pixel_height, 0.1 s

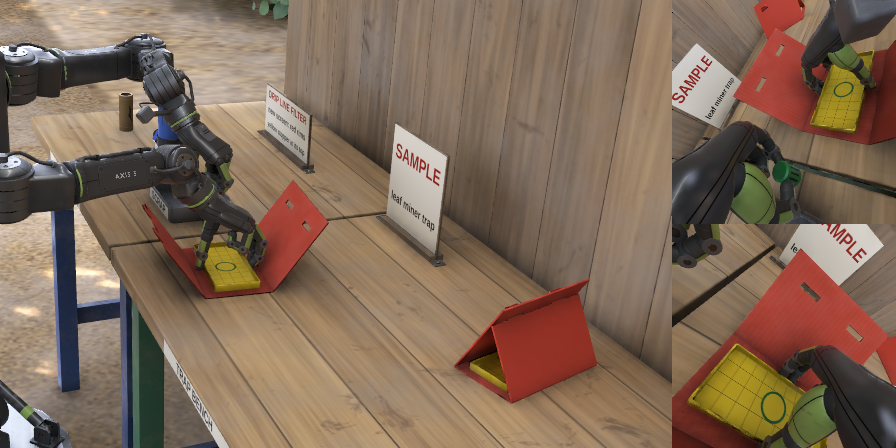R -132 803 1650, 1 100 -2, 94 -1 34, 78, tips 15 -8 124, 24 85 125, 6 85 125, -10 43 56, -22 42 51. L -195 751 1826, 0 100 0, -93 0 36, 10, tips 17 -29 107, 18 -63 108, 6 -45 63, -10 -43 56, -22 -42 51. Base. Camera 823, 3 40 92, 100 -7 0

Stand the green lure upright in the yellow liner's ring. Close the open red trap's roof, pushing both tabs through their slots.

R229260020500500500507t498498499i500506500m500505500r500499500l501499501 L206194072500500500490t499496498i501508496m500500500r500500500l500500500 B500500500
